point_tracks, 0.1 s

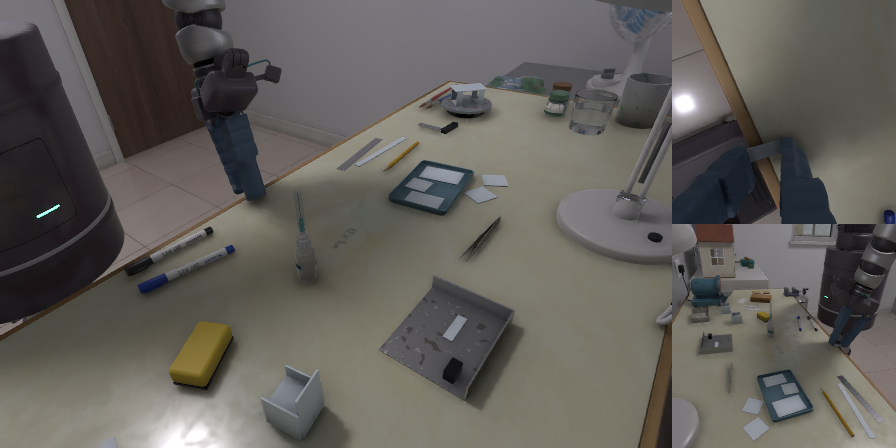R -143 -58 724, 23 90 37, 60 17 -78, 27. Camera 1127, -5 -82 -58
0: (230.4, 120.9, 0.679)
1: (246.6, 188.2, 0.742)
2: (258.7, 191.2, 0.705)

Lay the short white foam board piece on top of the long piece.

0: (235.3, 109.3, 0.663)
1: (251.5, 179.1, 0.726)
2: (264.4, 181.5, 0.690)
